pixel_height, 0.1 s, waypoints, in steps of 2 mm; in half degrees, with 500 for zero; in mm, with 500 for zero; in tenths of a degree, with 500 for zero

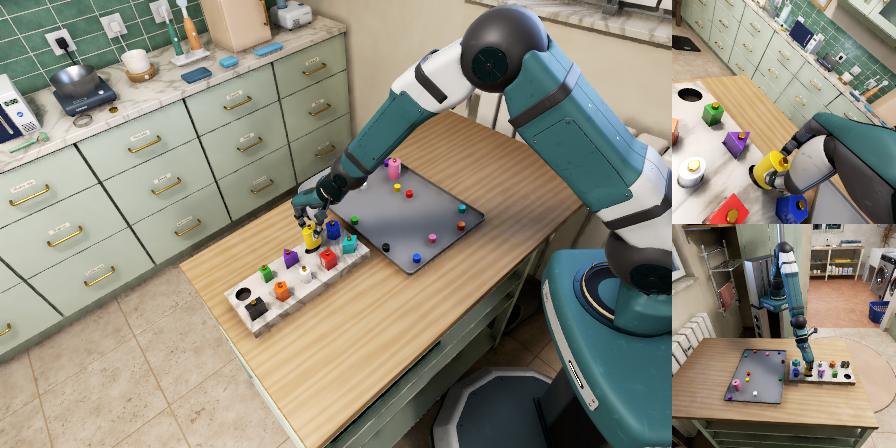R -126 689 658, -6 100 -7, -78 0 62, 12, tips 16 26 125, 15 62 126, 7 44 66. Base. Camera 1550, -6 72 70, 100 9 0

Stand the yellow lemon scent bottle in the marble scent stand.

R309231427500500500488t500507498i502493498m500500500 B500500500
